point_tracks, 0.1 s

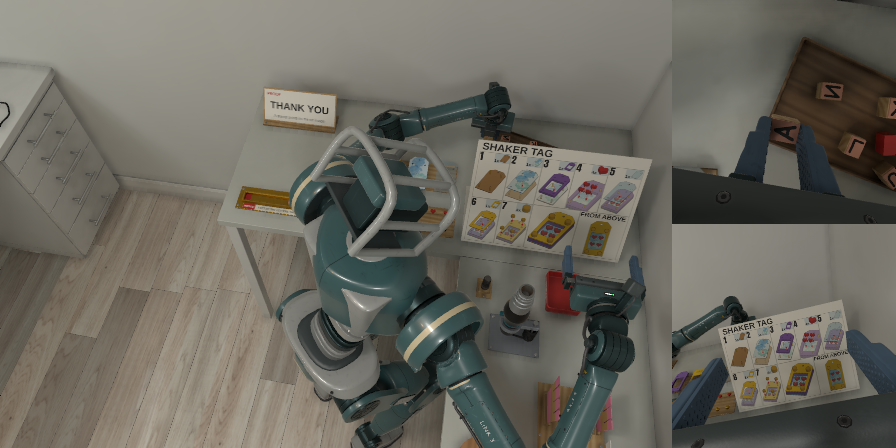R 511 66 1122, 23 -71 67, 97 16 -16, 110. L 457 -267 1727, 15 28 95, 95 24 -22, 25. Base. Camera 1434, -6 -53 -85
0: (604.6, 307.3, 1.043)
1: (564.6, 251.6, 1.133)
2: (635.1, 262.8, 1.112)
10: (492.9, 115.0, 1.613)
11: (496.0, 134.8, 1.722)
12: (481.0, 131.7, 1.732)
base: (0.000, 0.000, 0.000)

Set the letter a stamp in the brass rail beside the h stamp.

0: (604.5, 307.2, 1.042)
1: (564.5, 251.5, 1.133)
2: (635.1, 262.8, 1.112)
10: (477.1, 114.7, 1.610)
11: (479.6, 135.8, 1.718)
12: (473.5, 133.0, 1.725)
